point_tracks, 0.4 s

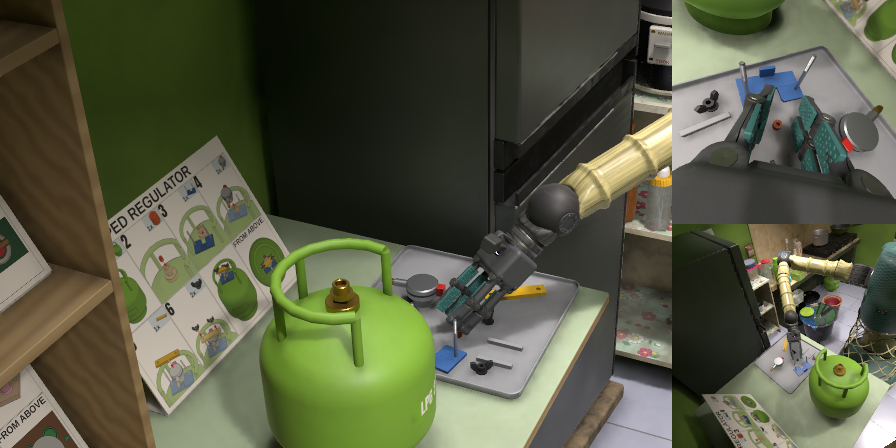R 200 146 1851, -67 73 14, -35 -47 81, 34. Camera 1167, -7 -85 -53
0: (506.2, 258.5, 1.834)
1: (463.3, 320.0, 1.829)
2: (449.1, 302.5, 1.872)

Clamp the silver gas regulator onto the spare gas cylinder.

0: (505.2, 264.0, 1.838)
1: (462.3, 325.3, 1.833)
2: (448.1, 307.6, 1.877)
